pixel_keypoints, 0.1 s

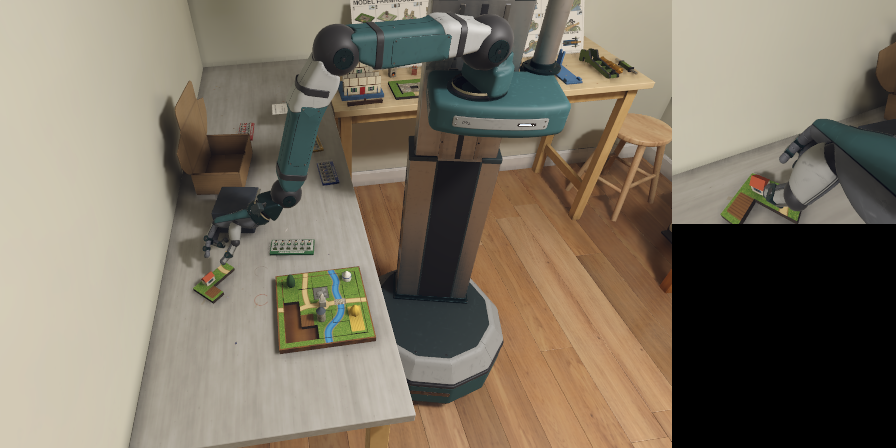R -298 79 1113, -35 93 -5, -87 -31 38, 21, tips 15 21 124, 15 72 126, 7 43 74. Base. Camera 863, -3 -74 -67

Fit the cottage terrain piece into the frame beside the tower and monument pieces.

R394490501383560502372554499t500501500i500500500m500500500 B500500500
